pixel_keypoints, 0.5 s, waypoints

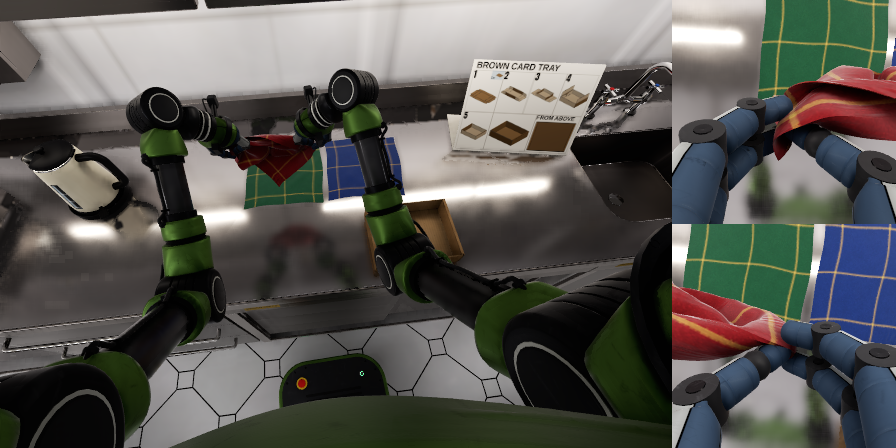R -62 -212 783, -13 9 99, 95 -27 15, 0, tips 0 -3 144, 12 7 144, -12 4 147. L -260 -186 770, -3 8 100, 100 -7 4, 0, tips 0 8 144, 12 -3 147, -12 -3 146. Base. Camera 873, 0 -48 -88

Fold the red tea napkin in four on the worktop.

R485391485476416487484413487t500527482i500481490m500476486 L384409483405427485397427486t500474483i500525486m500523487 B500499500
